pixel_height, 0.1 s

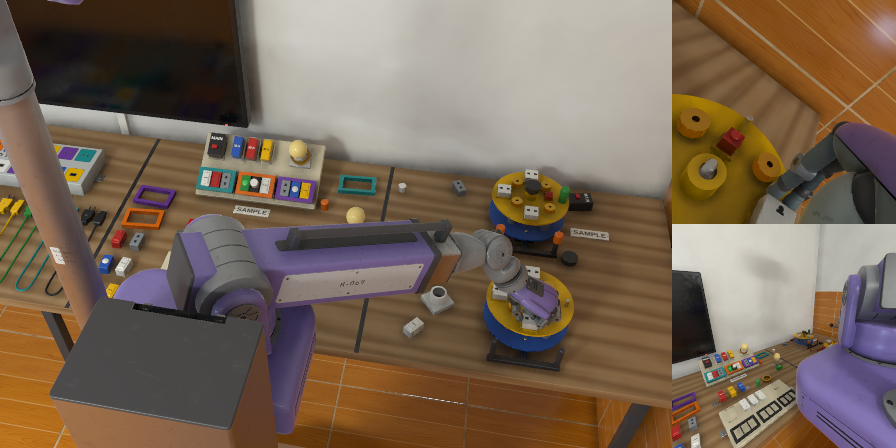R 395 1209 900, 3 100 2, 97 -2 -23, 28, tips 15 23 122, 24 65 123, 7 66 123, -8 29 64, -17 31 56. Base. Camera 1312, 0 72 69, 100 0 0

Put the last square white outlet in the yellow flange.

R532317103501500500501t500501500i500501500m500501500r499500501l500500500 B500500500
